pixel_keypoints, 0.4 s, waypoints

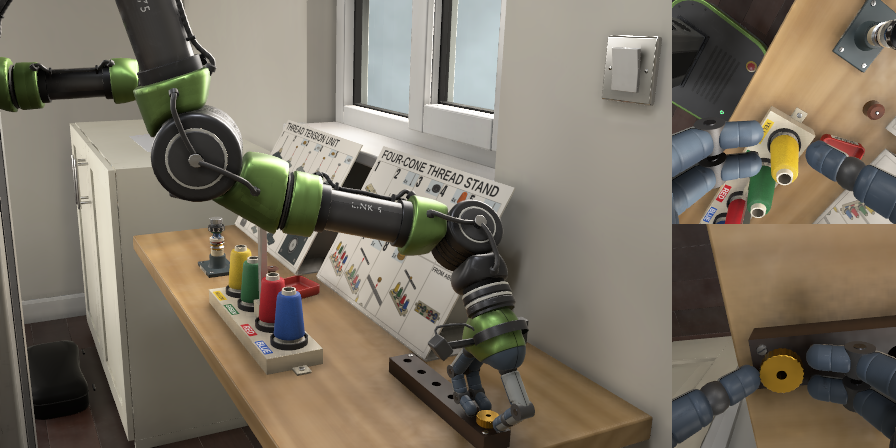R 191 248 924, -1 96 27, -42 -25 87, 29, tips 0 -24 129, 12 23 131, -12 22 131. L -256 -47 1368, -1 96 27, 63 -20 75, 27, tips 0 23 129, 12 -21 130, -12 -21 130. Base. Camera 513, 1 -96 -27

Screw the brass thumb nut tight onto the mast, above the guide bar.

R655665501660808504640784497t500500500i500492500m500492500 L359365500373458502351464498t500500500i500500500m500501500 B500500500
